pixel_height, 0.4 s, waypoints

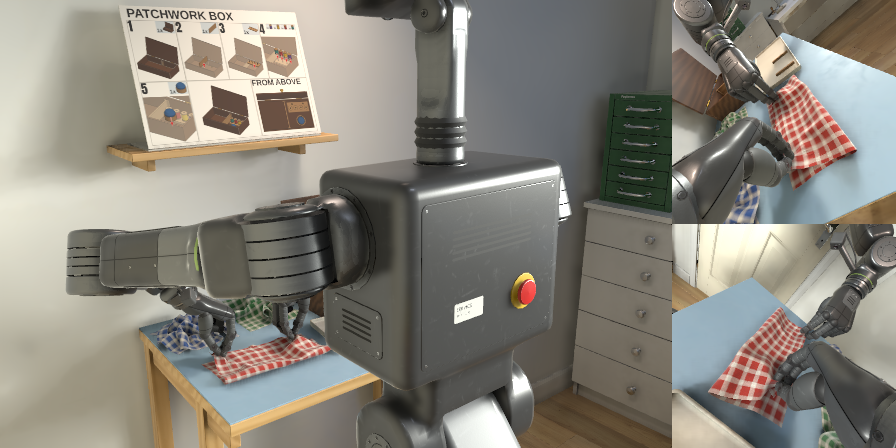R -105 573 1223, -1 100 -1, -81 -1 -59, 0, tips 16 45 122, 24 57 125, 6 49 122, -10 43 56, -22 41 51. L -254 574 1140, 1 100 0, -81 1 -58, 0, tips 16 -46 121, 23 -53 124, 6 -53 124, -10 -43 56, -22 -42 51. Base. Camera 604, 0 26 97, 100 2 0

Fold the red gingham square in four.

R291335019498500502501t500510496i498492497m500499499r500500500l500500500 L218355017501500498500t502492497i499505498m500505497r500500500l501501500 B500500500
